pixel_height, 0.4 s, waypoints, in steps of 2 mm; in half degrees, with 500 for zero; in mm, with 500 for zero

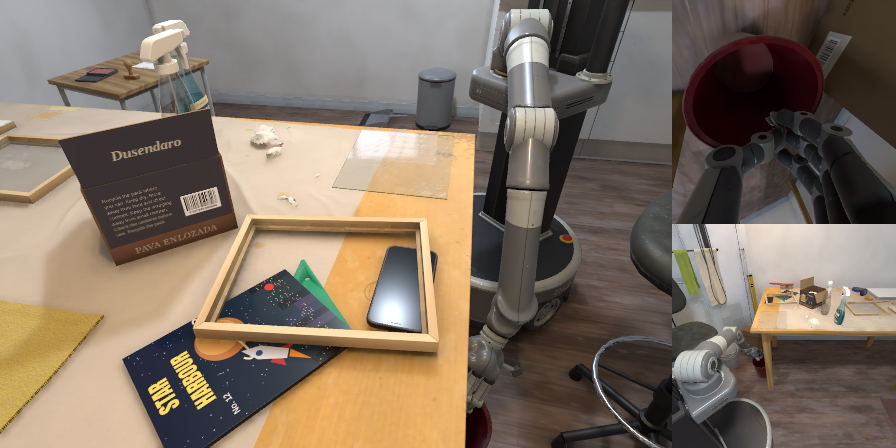R 241 976 584, -47 82 -32, -14 -43 -89, 0, tips 0 -12 175, 30 -1 177, 0 10 180, -30 2 177. Camera 1279, -3 59 80, 100 5 0

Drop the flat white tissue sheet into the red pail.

R452400147t500505498i500500500m500492497r500500500
